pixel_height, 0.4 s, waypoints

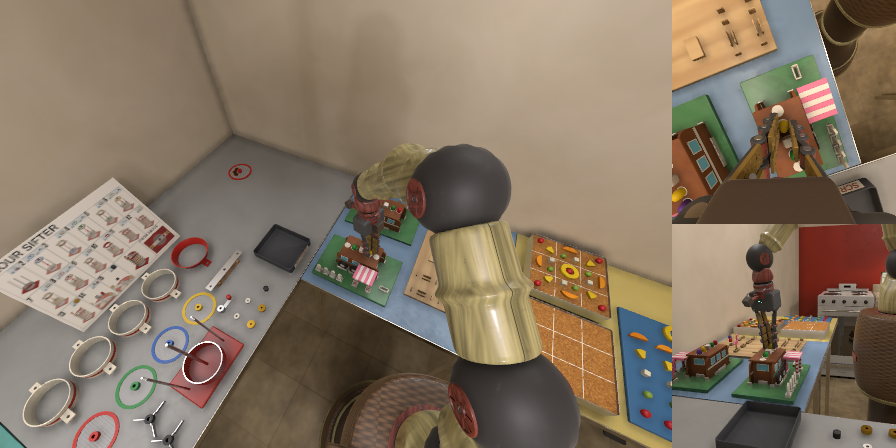R 117 807 477, 11 99 -12, -71 0 -71, 17. Base. Camera 935, 0 81 59, 100 0 0

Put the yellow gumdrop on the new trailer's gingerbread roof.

R369249123500500500498 B500500500
